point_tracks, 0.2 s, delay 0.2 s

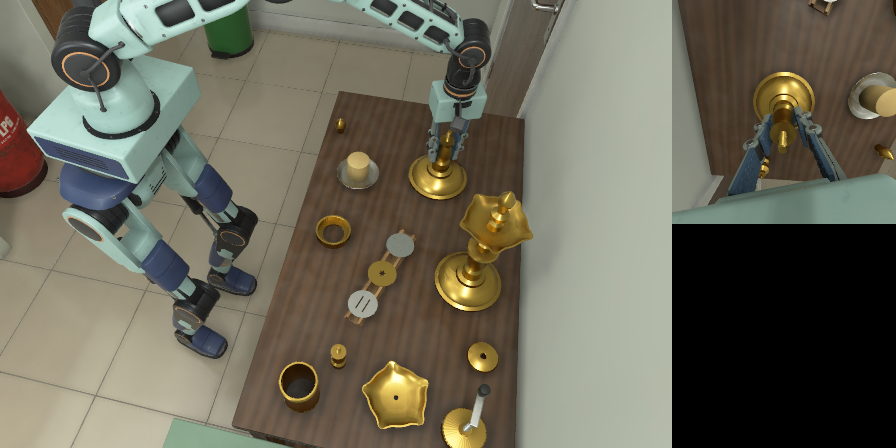R 240 -163 1099, 2 54 84, -99 12 -6, 36. Base. Camera 932, -1 -54 -84
0: (452.8, 110.7, 0.998)
1: (455.0, 148.6, 1.101)
2: (430.5, 151.2, 1.098)
base: (0.000, 0.000, 0.000)

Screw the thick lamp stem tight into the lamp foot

0: (453.4, 112.0, 0.999)
1: (452.7, 156.8, 1.091)
2: (434.5, 146.4, 1.108)
